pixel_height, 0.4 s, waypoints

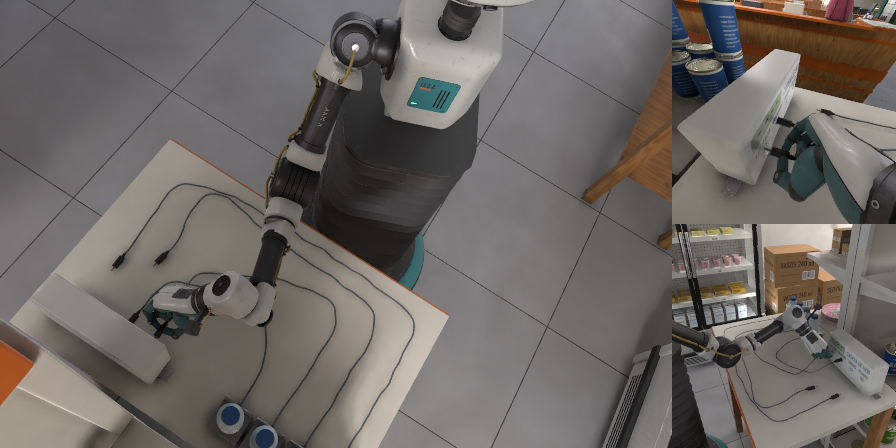R -158 1354 304, -26 87 -43, -85 0 53, 2, tips 17 34 106, 19 56 109, 7 45 63, -10 42 56, -22 41 51. Base. Camera 1399, 14 91 38, 99 -16 0

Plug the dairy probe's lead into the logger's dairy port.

R160330045500500500498t503519489i504482487m500500500r500500500l500500500 B500500500
